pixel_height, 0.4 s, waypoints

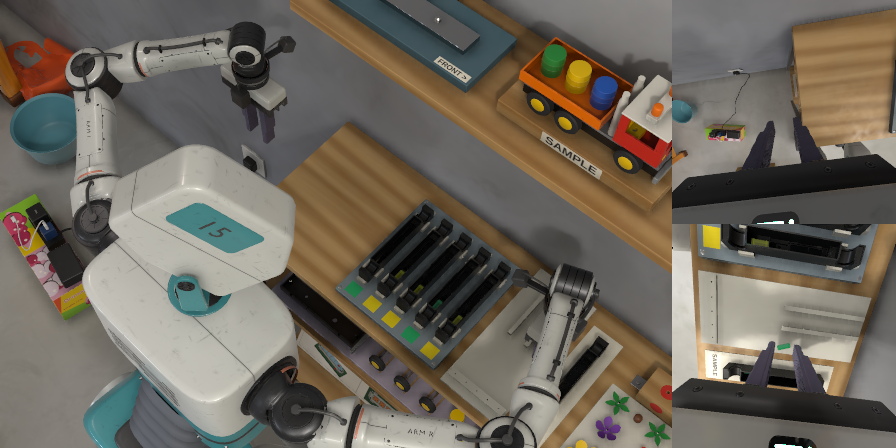R 350 1696 717, 0 100 0, 68 0 74, 33. L -185 1602 1150, 0 100 0, 74 0 -68, 35. Base. Camera 1734, -2 86 50, 100 2 0

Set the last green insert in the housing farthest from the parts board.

R541344036500500500492 L260129132 B500500500
